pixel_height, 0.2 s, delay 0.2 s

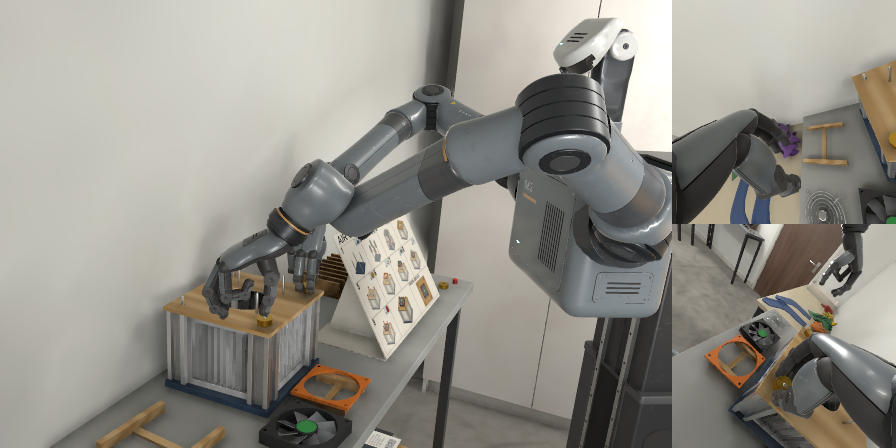R -25 504 1220, 0 100 0, -26 0 -97, 18, tips 16 29 123, 25 62 125, 6 65 125, -14 43 56. L -117 413 896, 0 100 0, 100 0 9, 44, tips 17 -16 124, 26 -77 125, 6 -77 124, -13 -40 67. Base. Camera 697, 2 29 96, 100 -6 0

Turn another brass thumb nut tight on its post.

R308283193500500500501t500499500i500501500m500501500r500500500 L242306283500500500501t500501500i500500500m500500500r500500500 B500500500
